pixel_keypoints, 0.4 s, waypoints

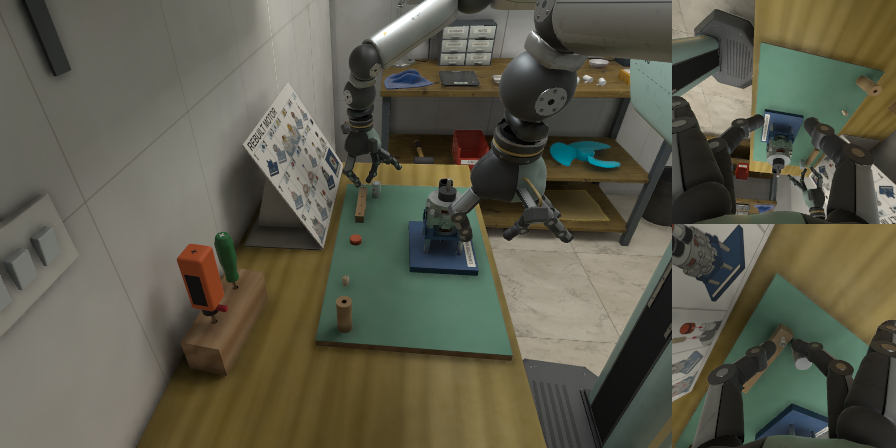R 73 -119 1122, 7 80 59, 84 -37 40, 17, tips 0 -18 145, 23 101 131, 0 17 147, -23 102 129. L 228 12 625, 4 70 71, -100 3 2, 46, tips 0 33 145, 23 -102 130, 0 -31 146, -23 -102 130. Base. Camera 1459, -4 -82 -58

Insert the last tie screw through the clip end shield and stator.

R524374503519440502533431505t500500500i500502499m500500500r500500501 L672415500627512500674509500t500501500i500498499m500500500r500498499 B500500500
